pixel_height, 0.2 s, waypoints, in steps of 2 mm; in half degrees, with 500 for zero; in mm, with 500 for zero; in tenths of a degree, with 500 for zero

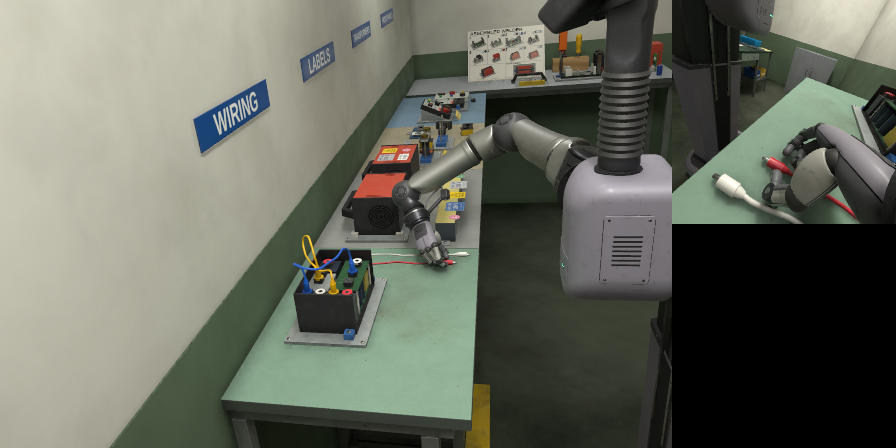R 190 668 1214, 52 85 -13, -24 0 -97, 13, tips 14 21 90, 14 57 92, 5 37 62, -9 34 55. Base. Camera 1523, -5 40 91, 99 12 0

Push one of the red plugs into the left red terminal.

R447265424500500500501t500500500i500500500m500500500r500500500 B501500500
